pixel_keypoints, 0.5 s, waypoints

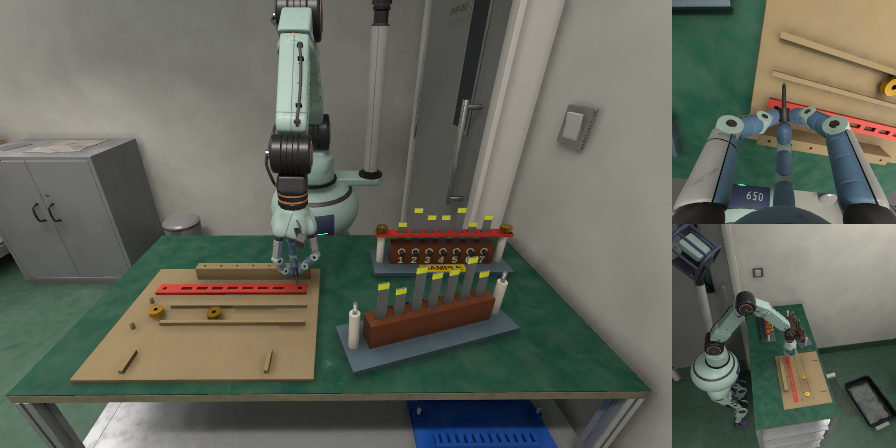R -91 97 683, -3 91 42, -97 -13 21, 8, tips 0 -14 146, 12 7 146, -7 4 143. Base. Camera 493, 0 -88 -47

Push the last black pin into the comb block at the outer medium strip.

R505504538514587461505587460t500504498i495495497m500500500 B500500500
